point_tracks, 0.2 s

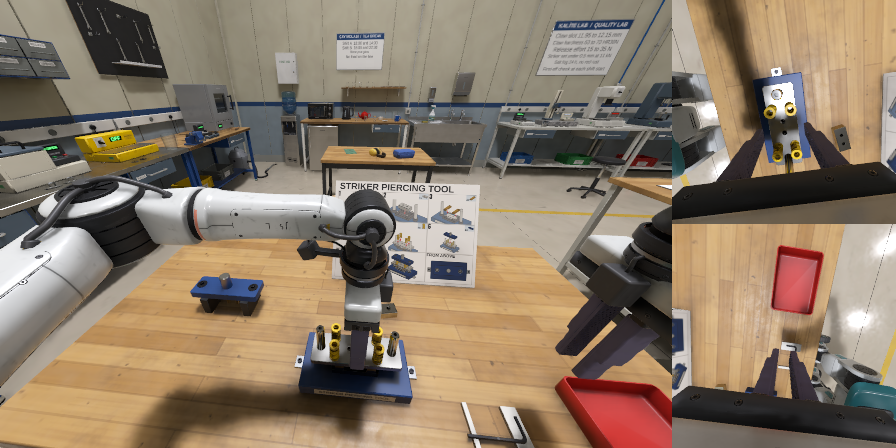R 338 188 313, 0 86 51, -9 51 -86, 20. L 40 215 419, 0 86 51, 9 -51 86, 74. Base. Camera 499, 0 -86 -51
0: (636.3, 298.4, 0.251)
1: (566.1, 343.7, 0.330)
2: (589.8, 372.8, 0.296)
10: (360.0, 293.2, 0.357)
11: (356.6, 316.3, 0.459)
12: (356.0, 364.3, 0.379)
base: (0.000, 0.000, 0.000)

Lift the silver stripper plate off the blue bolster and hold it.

10: (359.4, 293.5, 0.359)
11: (356.0, 316.5, 0.461)
12: (355.3, 364.3, 0.381)
